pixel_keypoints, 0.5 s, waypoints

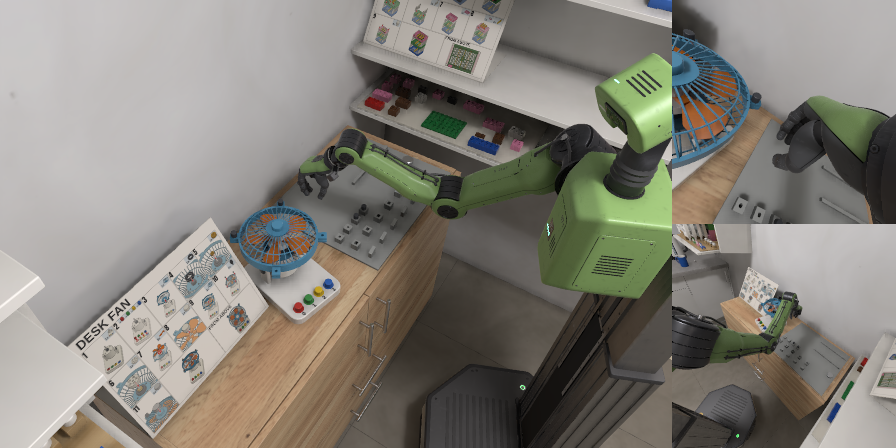R -60 -86 1505, 0 68 73, -85 -39 36, 23, tips 15 27 124, 23 65 125, 6 66 125, -10 40 66. Base. Camera 2041, 1 -67 -74

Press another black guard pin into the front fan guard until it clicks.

R523421570527473564515458570t500499500i500500499m500501500r500500500 B500500500
